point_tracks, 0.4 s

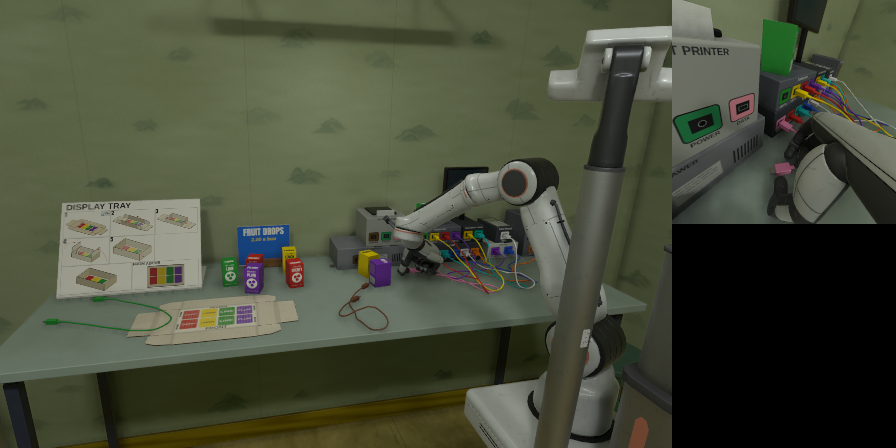R 276 174 1485, -19 76 62, 85 -19 50, 19, tips 24 38 154, 24 95 156, 9 62 105, -14 57 94, -30 55 84. Base. Camera 1391, 1 -96 -27
0: (421.6, 246.8, 1.412)
1: (406.9, 272.1, 1.476)
2: (415.0, 269.5, 1.495)
3: (0.024, 0.038, 0.154)
4: (0.024, 0.095, 0.156)
5: (0.009, 0.062, 0.105)
6: (-0.014, 0.057, 0.094)
7: (-0.030, 0.055, 0.084)
base: (0.000, 0.000, 0.000)

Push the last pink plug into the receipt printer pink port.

0: (421.6, 246.8, 1.412)
1: (407.8, 271.8, 1.478)
2: (414.1, 269.8, 1.493)
3: (0.024, 0.044, 0.154)
4: (0.024, 0.090, 0.156)
